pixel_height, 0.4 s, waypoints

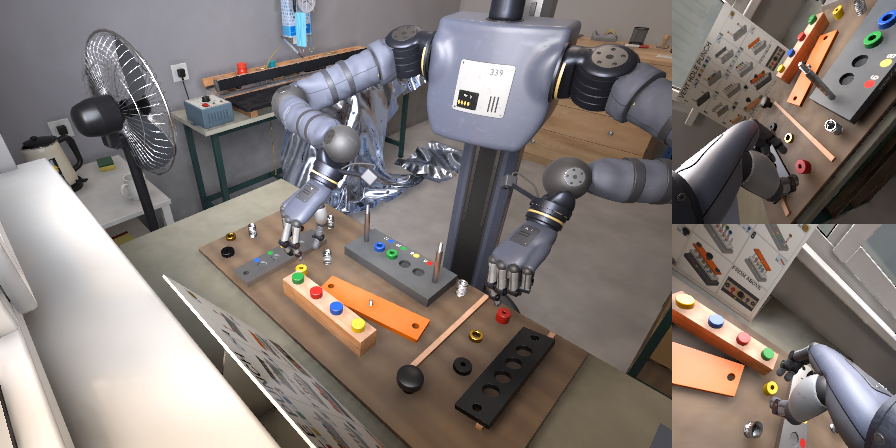R -65 514 660, -2 100 -2, -76 -3 -65, 32, tips 15 24 124, 24 70 126, 7 70 125, -10 40 66, -22 39 59. L 304 521 530, 10 98 -17, 87 0 49, 21, tips 15 -22 124, 15 -72 126, 6 -44 74, -10 -40 66, -21 -39 59. Base. Camera 596, -1 57 82, 100 1 0

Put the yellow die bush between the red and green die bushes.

R306247082500499500499t500501500i500500500m500500500r500499499l500500500 L508291081520513510501t500500500i500500500m500500500r500500500l500500499 B500500501
